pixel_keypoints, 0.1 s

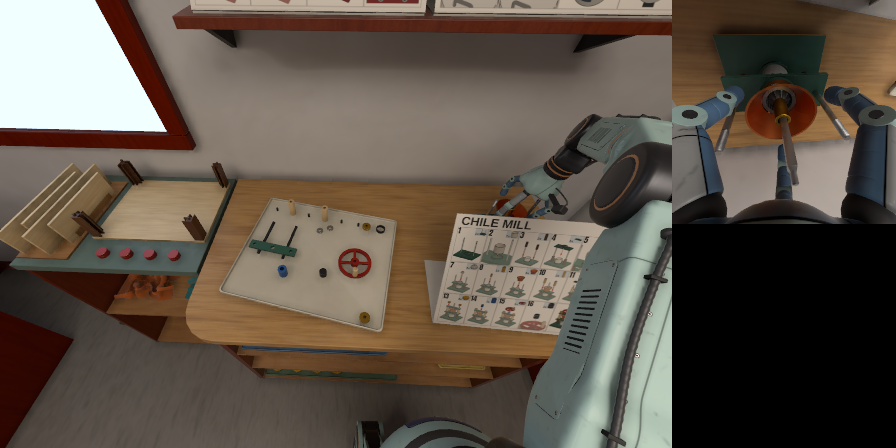R 508 -47 765, -14 53 83, -86 -48 16, 99, tips 0 -58 147, 50 29 146, -50 29 147. Base. Camera 701, 0 -63 -77

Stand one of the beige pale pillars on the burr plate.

R717412447703474453659442456t500500500i500500500m500500500 B500500500
